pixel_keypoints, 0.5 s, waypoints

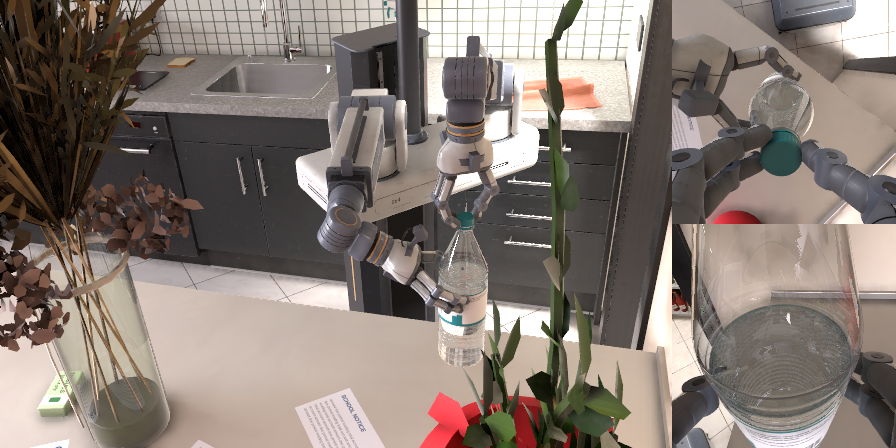R 225 115 1223, 90 43 8, -18 53 -83, 77, tips 0 -49 146, 12 46 146, -12 46 147. L 222 -16 1145, 10 85 52, 96 -21 16, 21, tips 0 19 145, 12 -17 146, -12 -21 147. Camera 918, -9 -85 -52

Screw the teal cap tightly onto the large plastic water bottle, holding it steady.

R563549500621572495620612505t500521498i500483498m500483499 L628391499636487491621483507t500476489i500516494m500521492
